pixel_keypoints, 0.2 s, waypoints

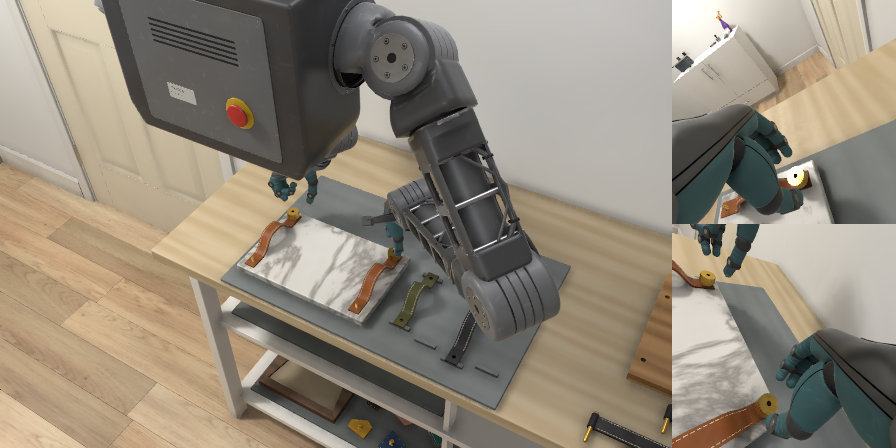R 121 35 1429, 5 72 69, -7 -68 73, 40, tips 14 20 124, 24 74 125, 7 74 125, -10 41 65. L -83 -61 1524, 7 72 69, 92 21 -31, 40, tips 16 -19 125, 24 -74 126, 6 -75 125, -10 -40 66. Base. Camera 1094, -6 -73 -69

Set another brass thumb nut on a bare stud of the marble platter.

R567449497571528499561503495t499501500i500499500m500499500r500500501 L471370486492438491462437483t500499500i500500500m500500500r500500499 B500500500
